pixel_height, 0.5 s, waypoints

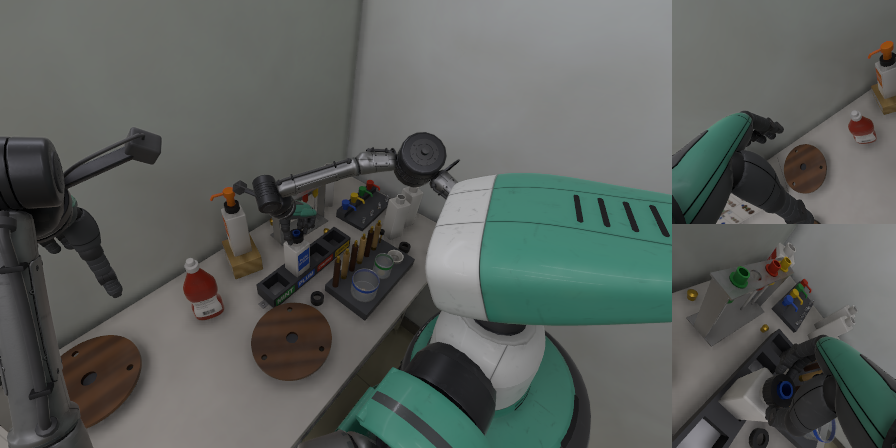R -67 610 592, 6 99 -8, 50 5 87, 39, tips 14 18 125, 24 72 125, 6 73 125, -10 43 56, -22 42 51. L -289 328 254, 1 100 1, 74 0 -67, 96, tips 15 12 123, 21 -106 124, 4 -106 125, -13 -107 122, -28 -104 102. Base. Camera 800, 5 69 72, 100 -7 0

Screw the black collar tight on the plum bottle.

R296234187504372510507t500497500i500504500m500504500r500497509l501498508 L094260472500500500500 B500500500
